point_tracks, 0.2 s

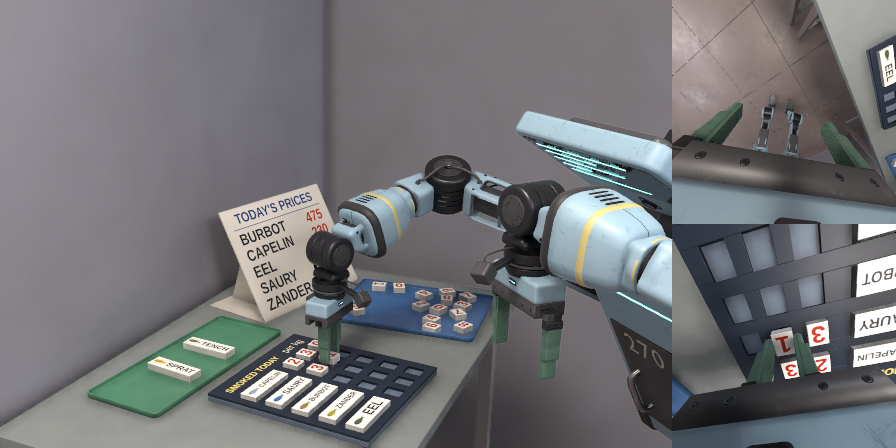R -13 252 1614, -1 96 28, -48 24 -84, 27. L 261 178 1140, 0 96 28, -34 -27 90, 110. Base. Camera 741, 0 -96 -28
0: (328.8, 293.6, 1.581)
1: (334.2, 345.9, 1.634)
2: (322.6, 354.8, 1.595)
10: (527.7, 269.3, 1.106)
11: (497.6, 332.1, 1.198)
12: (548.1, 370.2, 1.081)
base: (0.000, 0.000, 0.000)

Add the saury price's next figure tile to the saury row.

0: (328.8, 296.5, 1.583)
1: (333.4, 349.2, 1.633)
2: (323.4, 357.0, 1.599)
10: (527.8, 269.2, 1.106)
11: (497.7, 332.0, 1.199)
12: (548.2, 370.1, 1.081)
